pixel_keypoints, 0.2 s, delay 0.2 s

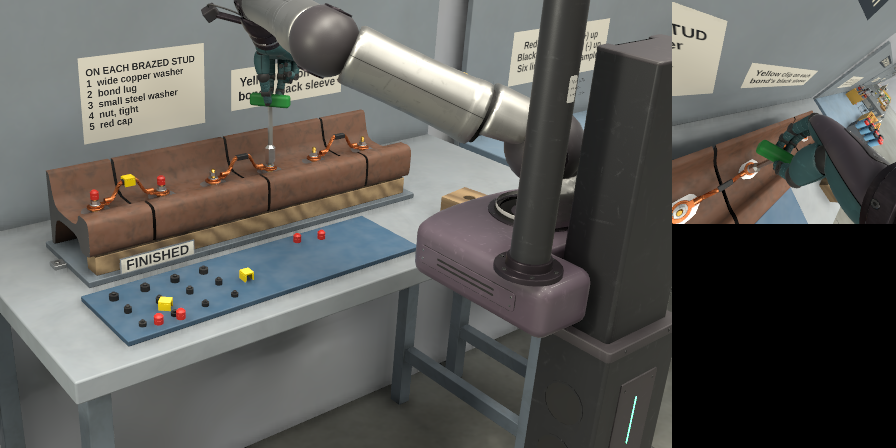R -127 -246 1735, -4 91 41, 29 -38 88, 14, tips 15 33 124, 24 61 125, 6 62 125, -10 43 56, -22 42 51. Base. Camera 1539, 4 -91 -41

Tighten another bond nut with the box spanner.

R435219500432313504437309496t505531486i498484494m499486493r500500500l500500500 B500500500
